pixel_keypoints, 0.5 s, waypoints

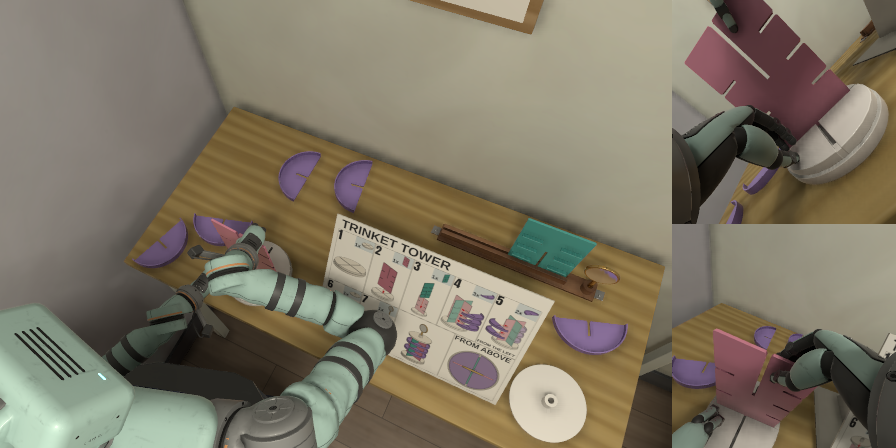R -190 39 1130, -26 16 95, 58 -76 29, 0, tips 13 33 105, 22 44 104, 6 45 106. L -261 123 1281, 32 -2 95, -40 90 15, 7, tips 12 -28 105, 20 -48 105, 5 -47 105. Base. Camera 1222, -6 -45 -89

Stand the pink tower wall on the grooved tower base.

R418519510409535510415524510t504530484i494488494m497484491 L366583504390584504396564503t501510501i500500500m500500500 B500500500
